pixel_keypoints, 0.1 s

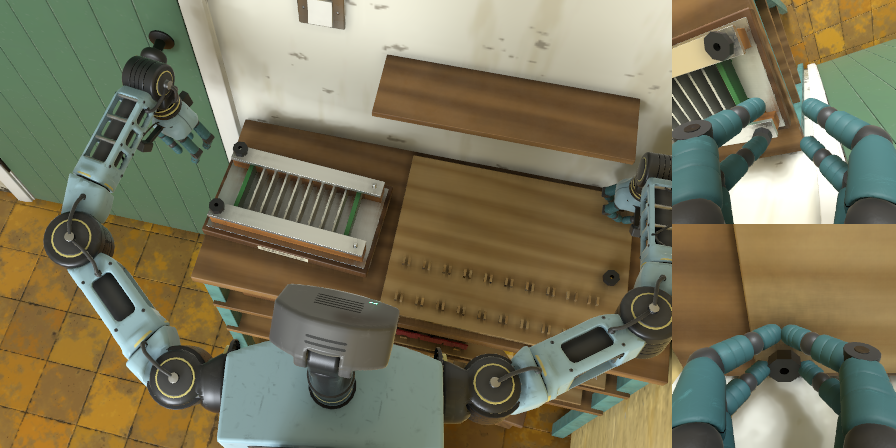R 594 -27 1517, 6 29 95, -97 -19 12, 0, tips 18 -9 127, 19 5 125, -19 20 131, -19 -20 131. L -287 -155 1451, 16 43 89, -82 -45 36, 28, tips 19 21 131, 19 -22 131, -19 -22 131, -19 22 131. Base. Camera 1409, -3 -43 -90

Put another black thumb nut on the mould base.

R799456482784479485768474485t500494502i500509504m500494498r500507498 L344327504355374502372382506t500499500i500502499m500502499r500498499 B500500500
